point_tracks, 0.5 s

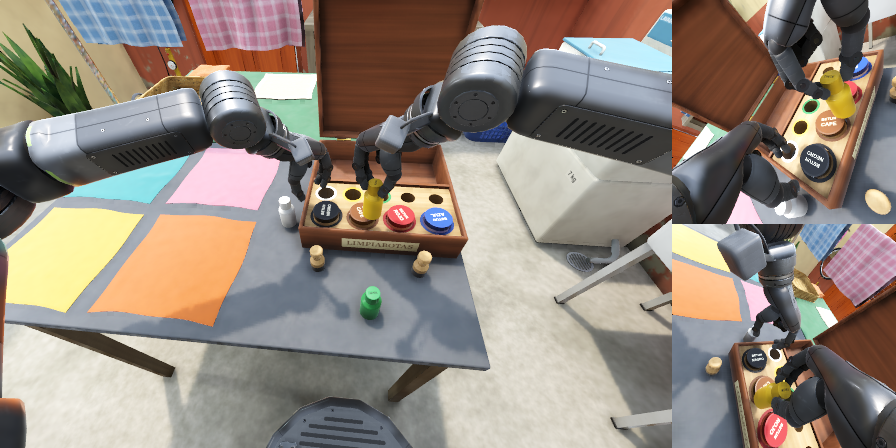R 67 -67 451, 2 64 76, -63 -58 51, 17, tips 15 29 124, 24 61 125, 6 62 125, -10 43 56, -22 42 51. L -50 -73 525, 1 64 77, -64 59 -49, 40, tips 15 -19 124, 24 -74 125, 6 -75 125, -10 -40 66, -21 -39 59. Base. Head 5 42. Camera 1281, -1 -64 -77
0: (382.1, 118.6, 0.359)
1: (381.4, 190.1, 0.441)
2: (366.1, 179.0, 0.460)
3: (0.015, 0.029, 0.124)
4: (0.024, 0.061, 0.125)
5: (0.006, 0.062, 0.125)
6: (-0.010, 0.043, 0.056)
7: (-0.022, 0.042, 0.051)
10: (304.1, 133.0, 0.433)
11: (299.7, 194.8, 0.511)
12: (320.1, 179.2, 0.540)
13: (0.015, -0.019, 0.124)
14: (0.024, -0.074, 0.125)
15: (0.006, -0.075, 0.125)
16: (-0.010, -0.040, 0.066)
17: (-0.021, -0.039, 0.059)
base: (0.000, 0.000, 0.000)
head: (0.086, 0.735)

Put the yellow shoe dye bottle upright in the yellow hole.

0: (362.7, 95.9, 0.405)
1: (362.4, 162.7, 0.490)
2: (354.9, 157.0, 0.502)
3: (0.016, 0.042, 0.120)
4: (0.023, 0.055, 0.123)
5: (0.006, 0.055, 0.122)
6: (-0.011, 0.042, 0.056)
10: (271.4, 135.1, 0.451)
11: (272.4, 194.9, 0.527)
12: (292.0, 179.2, 0.558)
13: (0.015, -0.020, 0.124)
14: (0.024, -0.075, 0.125)
15: (0.006, -0.074, 0.126)
17: (-0.021, -0.039, 0.060)
